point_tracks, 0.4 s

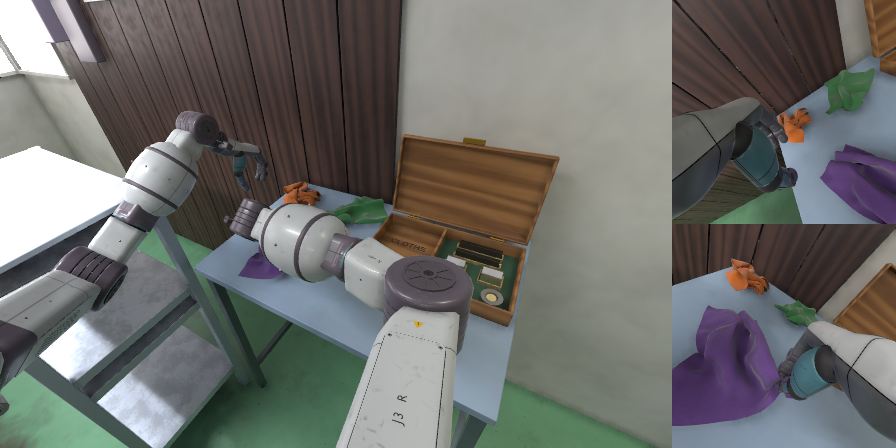R -128 95 945, 7 78 62, 56 -55 62, 0, tips 21 47 154, 30 63 155, 6 60 153. L -274 -143 1042, 8 78 62, -53 56 -64, 49, tips 22 -23 153, 30 -93 154, 6 -93 155. Base. Camera 1554, -8 -79 -61
0: (285.6, 223.4, 0.870)
1: (290.3, 256.4, 0.939)
2: (294.6, 252.4, 0.951)
3: (0.021, 0.047, 0.154)
4: (0.030, 0.063, 0.155)
5: (0.006, 0.060, 0.153)
10: (243.2, 146.2, 0.968)
11: (245.3, 184.9, 1.020)
12: (259.7, 175.1, 1.065)
13: (0.022, -0.023, 0.153)
14: (0.030, -0.093, 0.154)
15: (0.006, -0.093, 0.155)
base: (0.000, 0.000, 0.000)

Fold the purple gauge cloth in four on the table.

0: (286.5, 224.7, 0.865)
1: (290.9, 258.1, 0.933)
2: (295.4, 254.2, 0.945)
3: (0.025, 0.085, 0.137)
4: (0.028, 0.037, 0.143)
5: (0.007, 0.052, 0.149)
10: (243.2, 146.3, 0.969)
11: (245.3, 185.0, 1.021)
12: (259.7, 175.2, 1.065)
14: (0.029, -0.092, 0.154)
15: (0.006, -0.093, 0.154)
